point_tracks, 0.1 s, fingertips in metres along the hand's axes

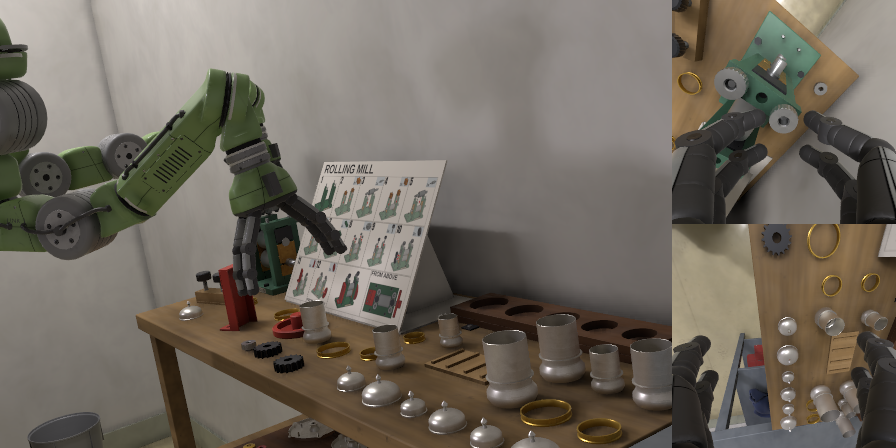R -64 59 1230, 37 93 10, 81 -37 46, 126, tips 18 -74 147, 18 74 147, -18 74 147, -18 -74 147. L -142 -43 1964, 26 96 12, 40 -22 89, 33, tips 18 25 146, 18 -24 146, -18 -23 147, -18 23 146. Base. Camera 430, -17 -97 -16
0: (258.9, 186.2, 1.218)
1: (246.5, 285.0, 1.197)
2: (332.0, 244.9, 1.264)
3 thumb: (0.018, -0.074, 0.147)
4 index: (0.018, 0.074, 0.147)
5 middle: (-0.018, 0.074, 0.147)
6 ring: (-0.018, -0.074, 0.147)
10: (258.3, 153.0, 1.950)
11: (278.1, 201.7, 1.988)
12: (267.1, 206.3, 1.941)
13 thumb: (0.018, 0.025, 0.146)
14 index: (0.018, -0.024, 0.146)
15 middle: (-0.018, -0.023, 0.147)
16 ring: (-0.018, 0.023, 0.146)
base: (0.000, 0.000, 0.000)

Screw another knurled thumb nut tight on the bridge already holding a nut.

0: (259.0, 186.1, 1.218)
1: (246.6, 285.0, 1.197)
2: (332.1, 244.9, 1.263)
10: (258.2, 152.9, 1.952)
11: (273.2, 201.9, 1.998)
12: (273.4, 204.8, 1.946)
13 thumb: (0.018, 0.024, 0.146)
14 index: (0.018, -0.025, 0.147)
15 middle: (-0.018, -0.024, 0.147)
16 ring: (-0.018, 0.024, 0.146)
